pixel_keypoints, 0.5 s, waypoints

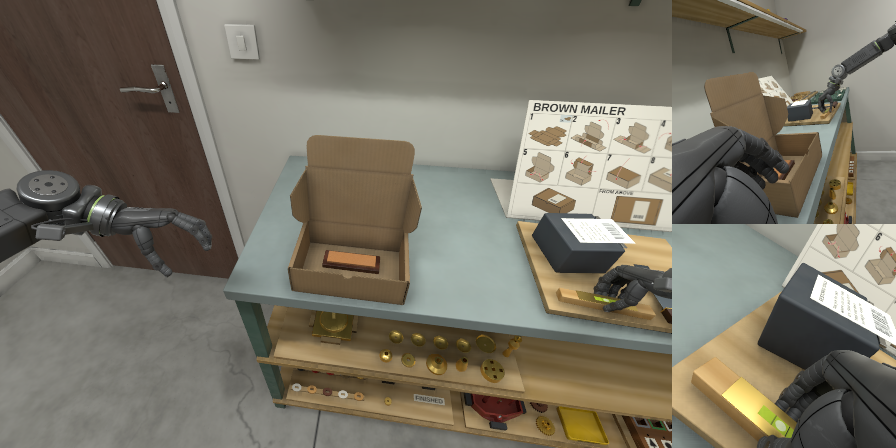R 530 152 607, -24 75 61, 13 -60 79, 18, tips 14 24 104, 17 55 105, 3 54 105, -11 53 102, -23 53 91. L -248 54 510, 52 81 29, -81 57 -13, 61, tips 12 -3 105, 18 -76 105, 3 -76 105, -10 -77 102, -23 -78 91. Base. Head 7 42. Camera 554, 0 -74 -67

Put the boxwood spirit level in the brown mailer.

R838523442784600458776585441t499523491i501485495m501494498r501496499l500500500 L299458500328570499372526501t500500500i500500500m500500500r500500500l500500500
